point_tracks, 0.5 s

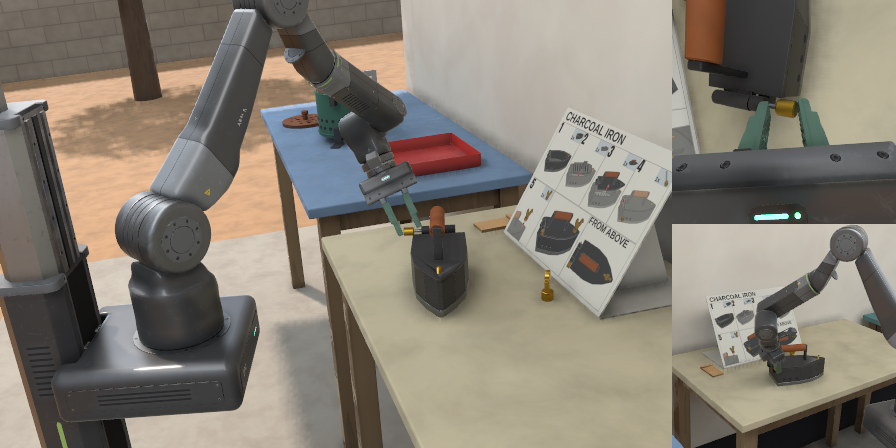R 147 4 1564, 42 91 -6, -90 42 6, 29. Camera 1469, -10 -93 -36
0: (382.0, 172.1, 1.571)
1: (418.0, 220.0, 1.563)
2: (396.2, 230.2, 1.566)

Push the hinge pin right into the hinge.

0: (382.6, 172.1, 1.568)
1: (423.4, 217.1, 1.559)
2: (396.8, 231.0, 1.562)
